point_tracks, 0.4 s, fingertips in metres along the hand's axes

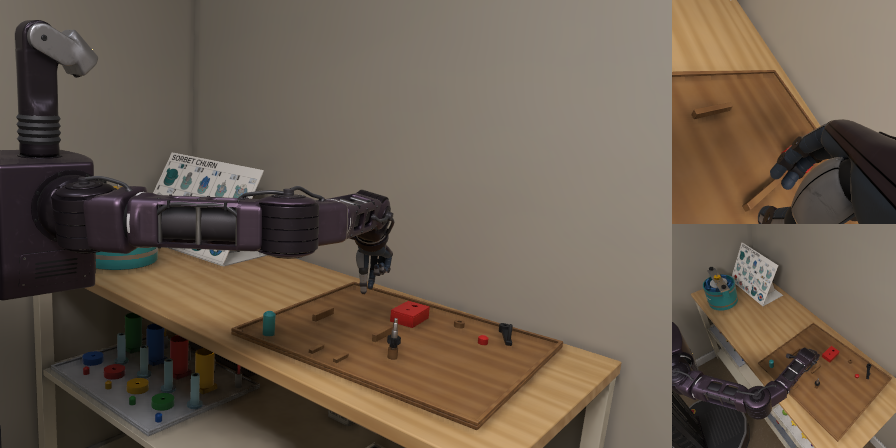R 60 124 1302, -7 97 23, 24 -20 95, 23, tips 12 22 104, 20 57 106, 5 57 105, -8 34 56, -18 33 50. Base. Camera 547, 7 -97 -22
0: (369.3, 226.9, 1.275)
1: (362.3, 287.6, 1.282)
2: (366.5, 281.4, 1.323)
3 thumb: (0.012, 0.022, 0.104)
4 index: (0.020, 0.057, 0.106)
5 middle: (0.005, 0.057, 0.105)
6 ring: (-0.008, 0.034, 0.056)
7 little: (-0.018, 0.033, 0.050)
base: (0.000, 0.000, 0.000)

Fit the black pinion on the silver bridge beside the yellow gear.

0: (400.7, 248.6, 1.236)
1: (394.1, 311.2, 1.243)
2: (396.3, 303.8, 1.284)
3 thumb: (0.012, 0.021, 0.104)
6 ring: (-0.008, 0.034, 0.055)
7 little: (-0.018, 0.033, 0.051)
